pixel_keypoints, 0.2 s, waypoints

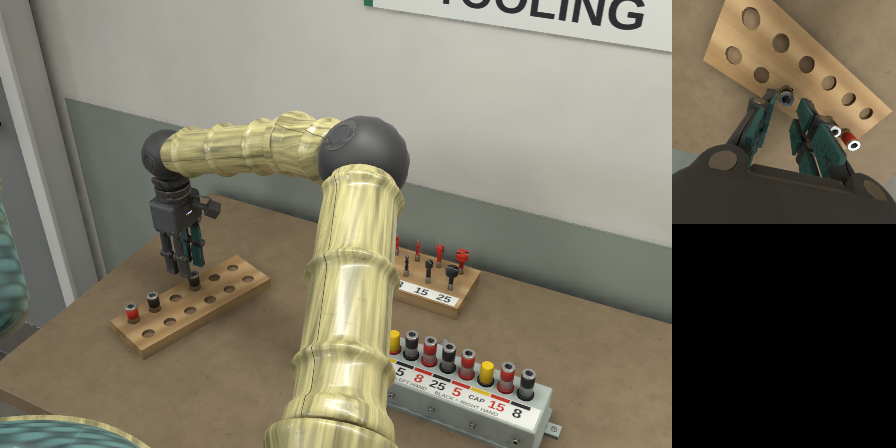R -287 70 1433, 2 83 56, -47 50 -73, 29. Base. Camera 942, -2 -83 -56

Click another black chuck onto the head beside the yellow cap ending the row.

R344493511360559510344580510 B500500500
